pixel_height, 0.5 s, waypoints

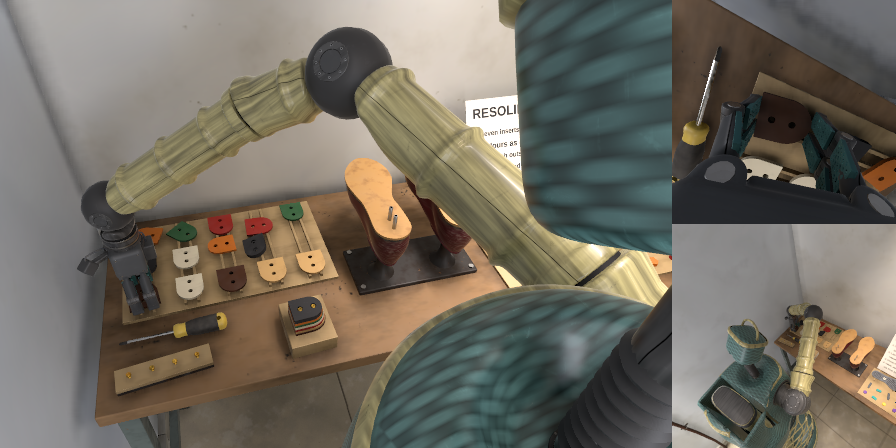R -368 789 647, 1 100 1, -42 0 91, 65. Base. Camera 822, 2 67 74, 100 -3 0

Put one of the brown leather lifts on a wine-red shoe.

R135275081500500500494 B500500500
